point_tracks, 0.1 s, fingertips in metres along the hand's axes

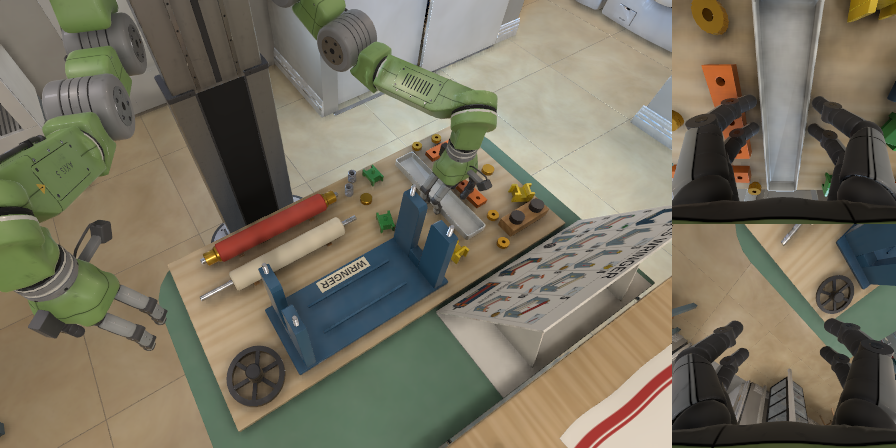R -305 140 566, 3 55 84, 98 14 -12, 90, tips 18 -53 147, 18 53 146, -18 53 146, -18 -53 146. L 257 -64 949, 2 55 84, -85 45 -27, 61, tips 18 39 147, 18 -39 147, -18 -39 147, -18 39 147. Base. Camera 800, -3 -55 -83
0: (66.5, 287.6, 0.466)
1: (80.7, 316.7, 0.573)
2: (153.2, 329.8, 0.559)
3 thumb: (0.018, -0.053, 0.147)
4 index: (0.018, 0.053, 0.146)
5 middle: (-0.018, 0.053, 0.146)
6 ring: (-0.018, -0.053, 0.146)
10: (456.4, 161.0, 0.849)
11: (431.2, 203.3, 0.938)
12: (458.2, 188.3, 0.960)
13 thumb: (0.018, 0.039, 0.147)
14 index: (0.018, -0.039, 0.147)
15 middle: (-0.018, -0.039, 0.147)
16 ring: (-0.018, 0.039, 0.147)
base: (0.000, 0.000, 0.000)

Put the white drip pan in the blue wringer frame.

0: (66.5, 287.4, 0.465)
1: (80.6, 316.5, 0.573)
2: (153.2, 329.6, 0.559)
4 index: (0.018, 0.053, 0.147)
5 middle: (-0.018, 0.053, 0.147)
6 ring: (-0.018, -0.053, 0.147)
10: (455.6, 161.7, 0.851)
11: (432.5, 203.1, 0.941)
12: (456.2, 189.7, 0.961)
13 thumb: (0.018, 0.034, 0.147)
14 index: (0.018, -0.034, 0.147)
15 middle: (-0.018, -0.034, 0.147)
16 ring: (-0.018, 0.034, 0.147)
